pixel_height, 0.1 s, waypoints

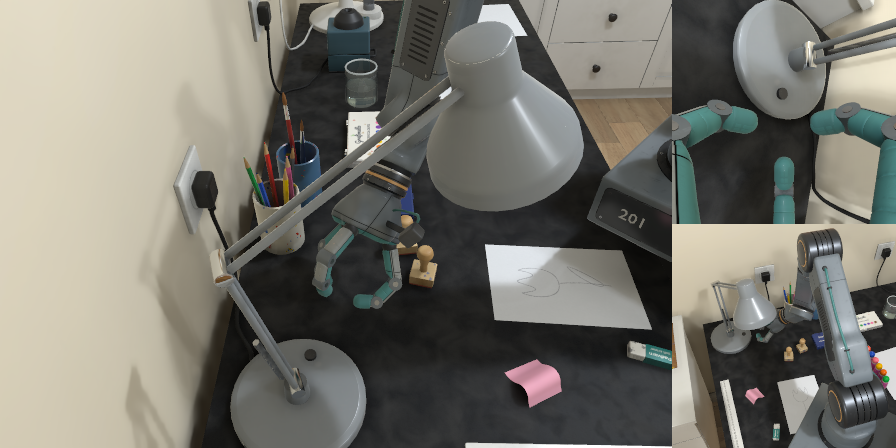R -27 544 430, -44 68 -59, -90 -37 25, 48, tips 0 -32 134, 27 16 133, -27 16 133. Camera 624, -3 69 72, 100 5 0

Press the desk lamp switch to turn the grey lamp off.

R345276091500500500499t500502499i500501500m499500500
